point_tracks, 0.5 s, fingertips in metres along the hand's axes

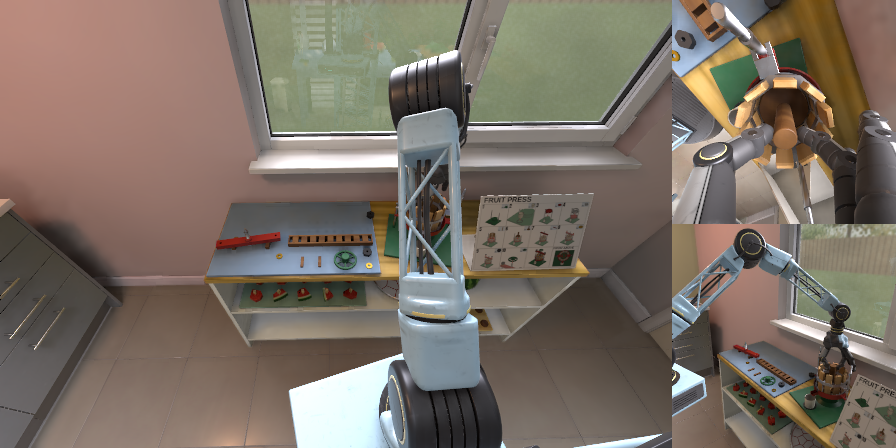R 367 -103 1073, 1 68 73, 53 -62 57, 28, tips 0 -26 176, 30 105 172, 0 26 178, -30 95 176. Camera 918, 0 -69 -72
0: (436.6, 171.5, 0.985)
1: (426.7, 200.2, 1.059)
2: (430.8, 193.2, 1.087)
3 thumb: (0.000, -0.026, 0.176)
4 index: (0.030, 0.105, 0.172)
5 middle: (0.000, 0.026, 0.178)
6 ring: (-0.030, 0.095, 0.176)

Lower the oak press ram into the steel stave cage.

0: (437.1, 169.6, 0.980)
1: (426.3, 199.8, 1.049)
2: (431.9, 190.5, 1.086)
3 thumb: (0.000, -0.037, 0.176)
4 index: (0.030, 0.116, 0.165)
5 middle: (0.000, 0.035, 0.178)
6 ring: (-0.030, 0.110, 0.168)
